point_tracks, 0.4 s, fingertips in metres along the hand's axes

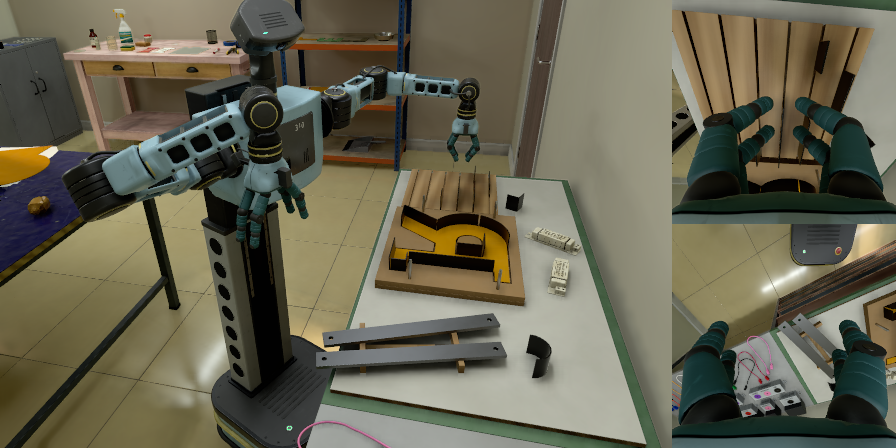R -119 -1 942, 3 86 50, 63 -41 66, 112, tips 19 -66 131, 19 66 131, -19 66 131, -19 -66 131. L 424 -230 1676, 2 87 49, 98 7 -17, 22, tips 19 19 131, 19 -19 131, -19 -19 131, -19 19 131. Base. Camera 794, -3 -86 -50
0: (266.0, 163.8, 0.882)
1: (246.2, 237.1, 0.899)
2: (296.2, 208.9, 0.985)
3 thumb: (0.019, -0.066, 0.131)
4 index: (0.019, 0.066, 0.131)
5 middle: (-0.019, 0.066, 0.131)
6 ring: (-0.019, -0.066, 0.131)
10: (464.8, 120.1, 1.617)
11: (467.3, 155.1, 1.672)
12: (454.7, 154.5, 1.679)
13 thumb: (0.019, 0.019, 0.131)
14 index: (0.019, -0.019, 0.131)
15 middle: (-0.019, -0.019, 0.131)
16 ring: (-0.019, 0.019, 0.131)
base: (0.000, 0.000, 0.000)

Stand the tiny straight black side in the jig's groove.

0: (265.9, 163.9, 0.882)
1: (246.2, 237.2, 0.898)
2: (296.1, 208.9, 0.985)
10: (467.2, 119.3, 1.636)
11: (469.8, 153.9, 1.691)
12: (457.3, 153.0, 1.700)
15 middle: (-0.019, -0.018, 0.131)
